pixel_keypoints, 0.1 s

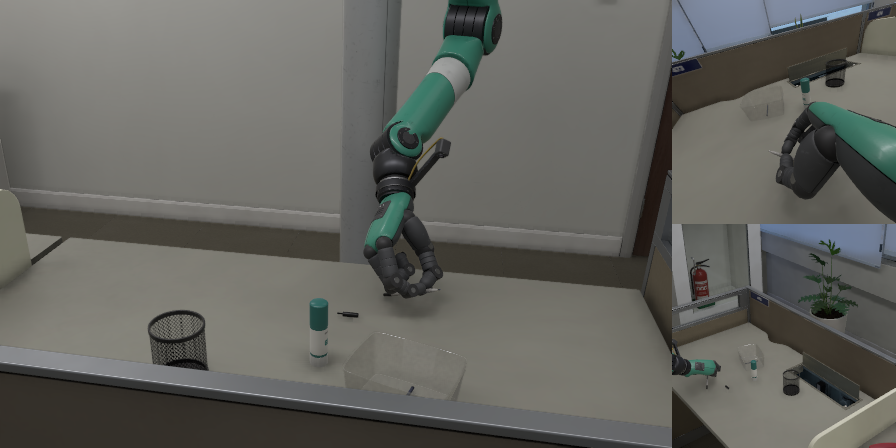R 133 106 992, 48 87 -13, -73 30 -62, 0, tips 24 48 133, 28 68 135, 9 55 81. Camera 525, 1 -92 -40

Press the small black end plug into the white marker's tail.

R542497509588592498578600498t500502499i501497498m500500500
